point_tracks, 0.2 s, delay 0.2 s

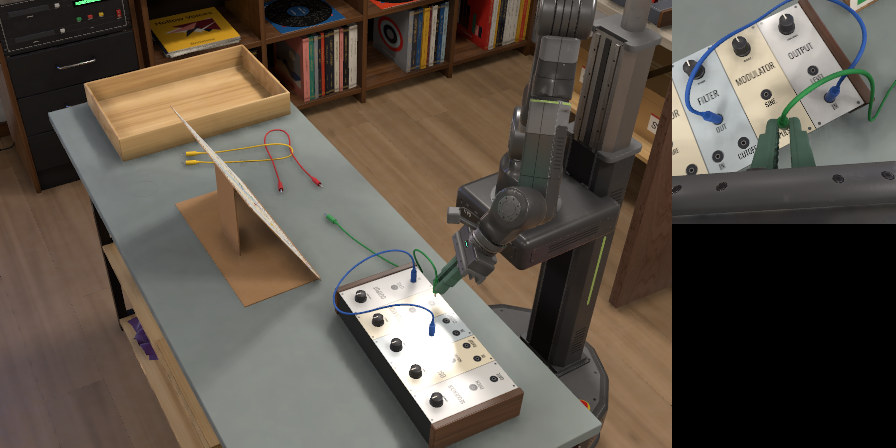R 205 117 1660, -57 65 51, -5 -64 77, 11. Base. Camera 2118, 0 -77 -63
0: (480.3, 243.7, 1.599)
1: (441.2, 288.5, 1.648)
2: (439.0, 277.7, 1.671)
base: (0.000, 0.000, 0.000)

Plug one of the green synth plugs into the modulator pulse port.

0: (477.9, 246.9, 1.598)
1: (438.2, 289.5, 1.651)
2: (436.9, 282.4, 1.666)
